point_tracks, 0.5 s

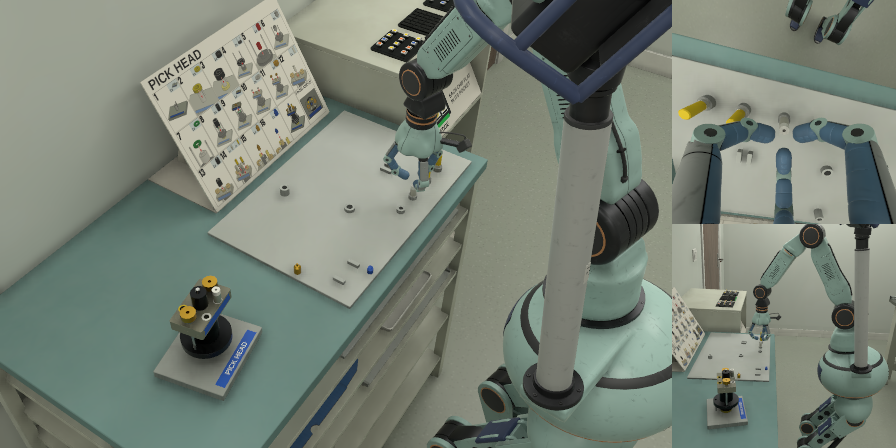R 161 -90 1494, -1 71 70, -77 45 -46, 23, tips 0 -19 133, 17 10 133, -17 10 133. Base. Camera 1041, 1 -71 -70
0: (418.6, 132.5, 1.409)
1: (421.0, 174.8, 1.503)
2: (406.0, 183.5, 1.484)
3: (0.000, -0.019, 0.133)
4: (0.017, 0.010, 0.133)
5: (-0.017, 0.010, 0.133)
base: (0.000, 0.000, 0.000)

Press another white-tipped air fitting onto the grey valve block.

0: (417.8, 139.3, 1.421)
1: (420.2, 180.8, 1.515)
2: (405.3, 189.6, 1.496)
